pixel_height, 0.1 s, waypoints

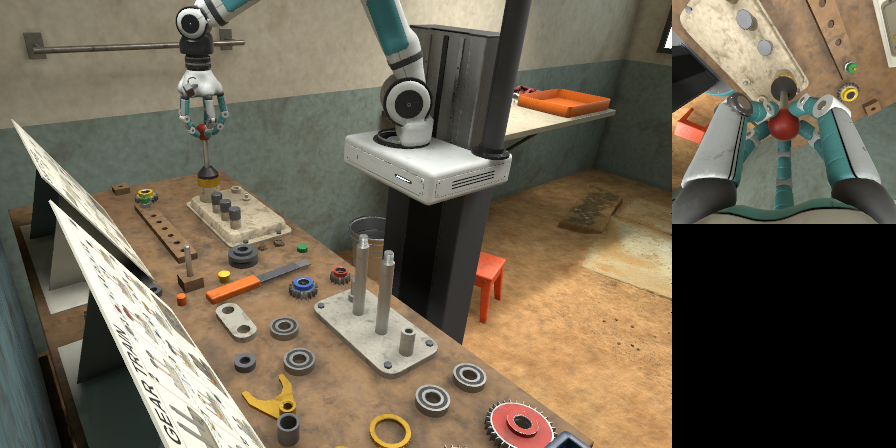R -321 351 1196, 0 100 0, -59 0 81, 30, tips 0 -23 145, 22 -7 146, 14 18 146, -13 19 145, -22 -7 145. Base. Camera 572, 2 45 89, 100 -4 0

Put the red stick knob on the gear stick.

R203129221501500500502t500499499i500500499m501501499r500500499l500500499 B500500500
